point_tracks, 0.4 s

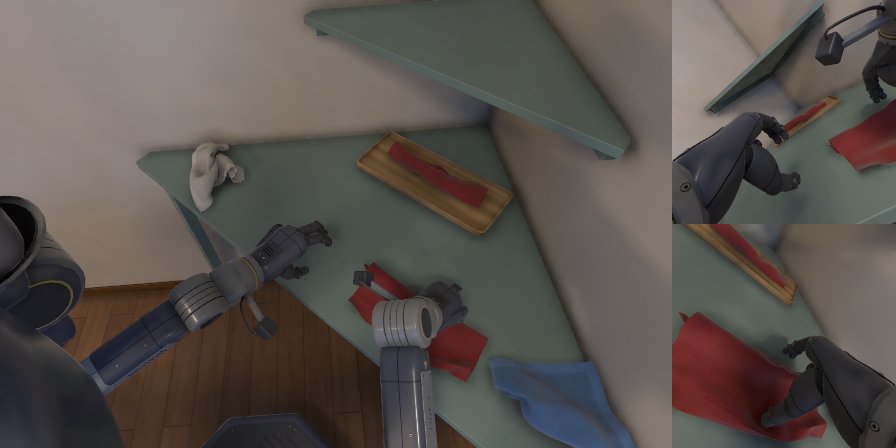R 176 177 784, 7 57 82, 71 -61 36, 96, tips 15 -9 124, 24 103 125, 7 104 125, -10 41 66, -21 39 60. L -42 60 781, 44 14 89, -54 83 14, 54, tips 15 -12 124, 23 -82 125, 6 -81 125, -10 -40 66, -22 -39 59. Base. Camera 776, -5 -59 -81
0: (435.8, 288.6, 0.685)
1: (408.0, 337.8, 0.763)
2: (446.4, 295.5, 0.804)
3: (0.015, -0.009, 0.124)
4: (0.024, 0.103, 0.125)
5: (0.007, 0.104, 0.125)
6: (-0.010, 0.041, 0.066)
7: (-0.021, 0.039, 0.060)
10: (276.6, 249.4, 0.675)
11: (302.1, 270.5, 0.786)
12: (323.2, 238.3, 0.776)
13: (0.015, -0.012, 0.124)
14: (0.023, -0.082, 0.125)
15: (0.006, -0.081, 0.125)
16: (-0.010, -0.040, 0.066)
17: (-0.022, -0.039, 0.059)
base: (0.000, 0.000, 0.000)

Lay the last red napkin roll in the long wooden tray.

0: (438.9, 284.6, 0.686)
1: (417.0, 327.9, 0.769)
2: (442.4, 299.2, 0.799)
3: (0.015, 0.012, 0.124)
4: (0.023, 0.083, 0.125)
5: (0.007, 0.083, 0.125)
7: (-0.020, 0.040, 0.060)
10: (276.6, 249.4, 0.675)
11: (302.1, 270.5, 0.787)
12: (323.2, 238.2, 0.776)
15: (0.006, -0.082, 0.125)
17: (-0.021, -0.039, 0.059)
